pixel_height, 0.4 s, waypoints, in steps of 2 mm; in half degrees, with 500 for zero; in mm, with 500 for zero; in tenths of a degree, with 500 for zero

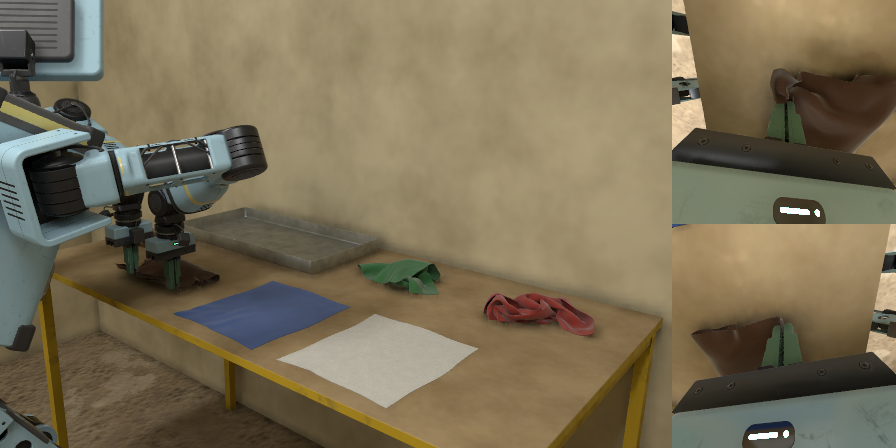R -395 543 1464, 0 100 0, -65 0 -76, 3. L -527 542 1570, 0 100 0, 65 0 76, 2. Base. Camera 1366, 0 26 97, 100 -1 0

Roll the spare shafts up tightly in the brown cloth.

R172282412500500500511 L131267412500500500518
